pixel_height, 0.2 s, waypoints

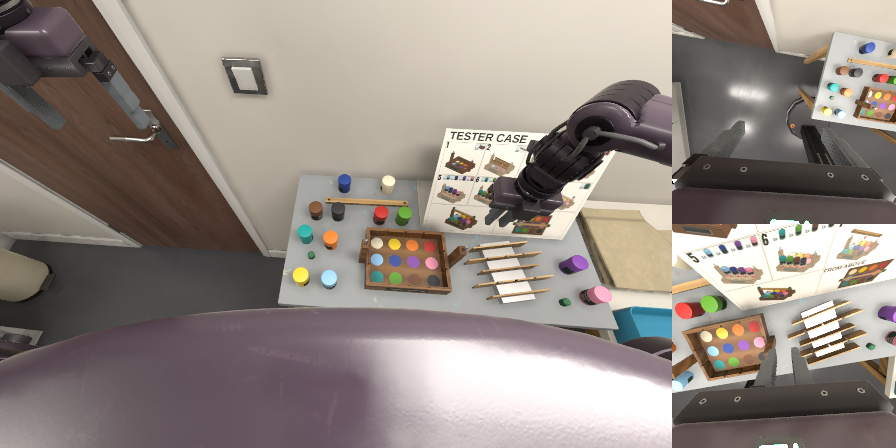R 364 526 287, 0 100 0, 98 0 -19, 20. L -333 256 301, 0 100 0, 100 0 0, 110. Base. Head 0 62. Camera 729, 0 88 47, 100 0 0

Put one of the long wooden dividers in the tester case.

R500222194501518500500 L095117473500500500500 B500500500 E505496
